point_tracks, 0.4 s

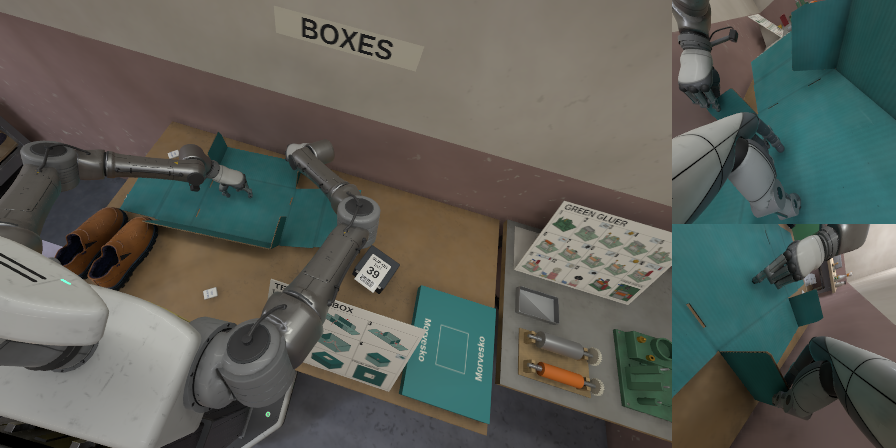R -134 -253 1205, 12 -11 99, -98 -16 10, 0, tips 17 41 134, 18 55 135, 7 47 69, -11 45 61. L -376 -109 1193, -8 45 89, -99 2 -10, 43, tips 12 -11 133, 16 -92 135, 7 -47 80, -11 -44 71. Base. Camera 1062, 9 -45 -89
0: (292.8, 155.1, 1.086)
1: (303.0, 158.6, 1.204)
2: (298.1, 157.9, 1.206)
3: (0.017, 0.041, 0.134)
4: (0.018, 0.055, 0.135)
5: (0.007, 0.047, 0.069)
6: (-0.011, 0.045, 0.061)
10: (230.8, 176.7, 1.086)
11: (229.3, 194.8, 1.190)
12: (246.0, 194.6, 1.196)
13: (0.012, -0.011, 0.133)
14: (0.016, -0.092, 0.135)
15: (0.007, -0.047, 0.080)
16: (-0.011, -0.044, 0.071)
base: (0.000, 0.000, 0.000)

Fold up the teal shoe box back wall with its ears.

0: (292.1, 156.1, 1.077)
1: (302.6, 159.6, 1.194)
2: (297.6, 158.9, 1.196)
3: (0.021, 0.071, 0.120)
4: (0.024, 0.026, 0.120)
5: (0.007, 0.048, 0.068)
6: (-0.011, 0.046, 0.060)
10: (231.5, 178.6, 1.095)
11: (231.5, 196.5, 1.199)
12: (244.2, 196.3, 1.205)
13: (0.013, -0.016, 0.134)
14: (0.015, -0.093, 0.135)
15: (0.007, -0.047, 0.079)
16: (-0.011, -0.043, 0.072)
